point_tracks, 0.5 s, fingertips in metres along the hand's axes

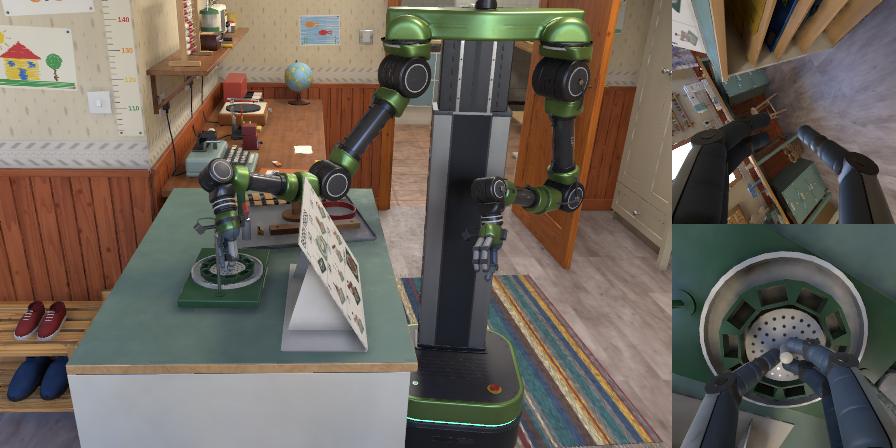R -285 105 1618, -4 91 41, -50 -38 78, 1, tips 0 -11 145, 12 10 147, -12 5 146. L 405 129 1661, -28 83 -47, 52 55 65, 30, tips 0 24 145, 12 -23 146, -12 -23 146. Base. Camera 790, 2 -92 -39
0: (226.2, 221.3, 1.568)
1: (229.1, 264.2, 1.610)
2: (226.2, 260.8, 1.626)
3 thumb: (0.000, -0.011, 0.145)
4 index: (0.012, 0.010, 0.147)
5 middle: (-0.012, 0.005, 0.146)
10: (490.9, 233.3, 1.718)
11: (487.0, 274.9, 1.677)
12: (480.4, 265.8, 1.645)
13 thumb: (0.000, 0.024, 0.145)
14 index: (0.012, -0.023, 0.146)
15 middle: (-0.012, -0.023, 0.146)
base: (0.000, 0.000, 0.000)

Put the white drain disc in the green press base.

0: (225.9, 217.8, 1.565)
1: (229.8, 261.9, 1.601)
2: (225.1, 256.5, 1.628)
3 thumb: (0.000, -0.018, 0.144)
4 index: (0.012, 0.018, 0.147)
5 middle: (-0.012, 0.014, 0.146)
10: (490.9, 233.3, 1.718)
11: (487.0, 275.0, 1.678)
12: (480.3, 265.8, 1.645)
13 thumb: (0.000, 0.025, 0.145)
